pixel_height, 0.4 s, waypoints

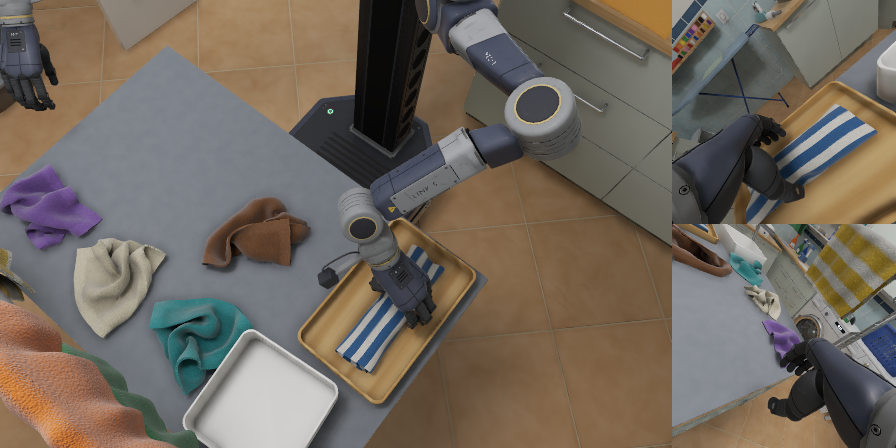R -577 986 685, 1 99 -14, 6 -14 -99, 50, tips 15 15 125, 21 79 125, 4 79 126, -12 80 122, -27 82 109. L 108 1042 261, -1 100 0, -72 0 70, 80, tips 15 0 124, 21 -94 126, 4 -95 125, -13 -95 121, -27 -93 108. Base. Camera 1099, 0 93 37, 100 0 0

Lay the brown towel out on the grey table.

R049091112500502500499t500500500i500500501m500500500r500500500l500499500 L394298086500500500501t500500500i500500500m500500500r500500500l499497499 B500500500
